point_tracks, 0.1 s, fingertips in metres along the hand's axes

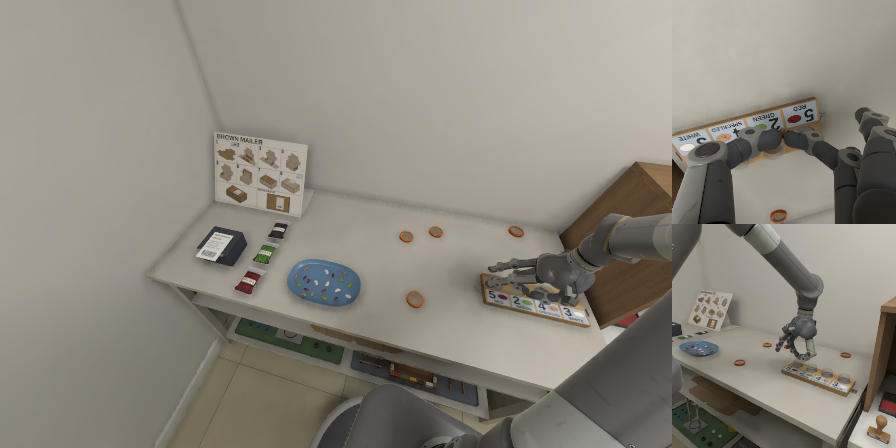R 558 203 720, -11 63 77, -85 -46 25, 2, tips 0 -15 158, 30 100 174, 0 10 160, -30 101 174. Base. Camera 764, 0 -68 -73
0: (559.8, 273.1, 0.628)
1: (530.3, 294.6, 0.717)
2: (522.3, 290.5, 0.723)
3 thumb: (0.000, -0.015, 0.158)
4 index: (0.030, 0.100, 0.174)
5 middle: (0.000, 0.010, 0.160)
6 ring: (-0.030, 0.101, 0.174)
base: (0.000, 0.000, 0.000)

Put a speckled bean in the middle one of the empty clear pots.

0: (574.2, 267.3, 0.641)
1: (543.4, 289.0, 0.731)
2: (536.3, 285.4, 0.736)
3 thumb: (0.000, -0.012, 0.156)
4 index: (0.030, 0.100, 0.173)
5 middle: (0.000, 0.005, 0.157)
6 ring: (-0.030, 0.100, 0.174)
base: (0.000, 0.000, 0.001)
